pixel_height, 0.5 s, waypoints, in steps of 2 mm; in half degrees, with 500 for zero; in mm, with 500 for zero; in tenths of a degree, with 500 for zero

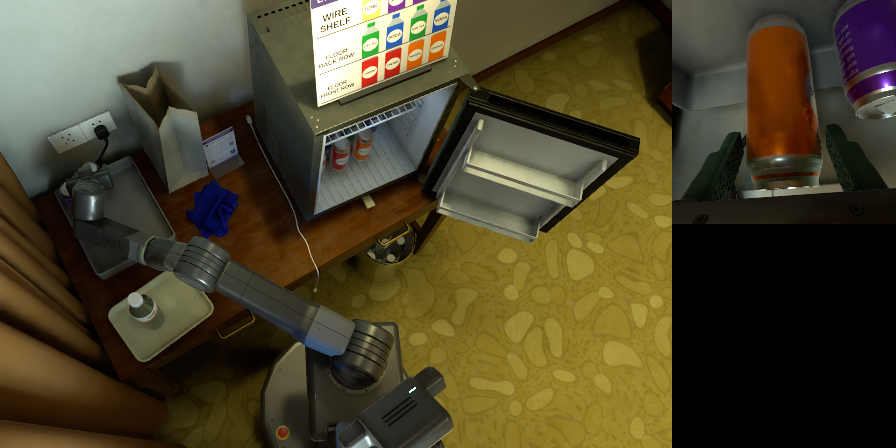R -560 1474 741, -28 67 69, -93 0 -38, 65. Base. Camera 2343, 8 92 38, 100 -9 0

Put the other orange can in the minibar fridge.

R090172435500500500481
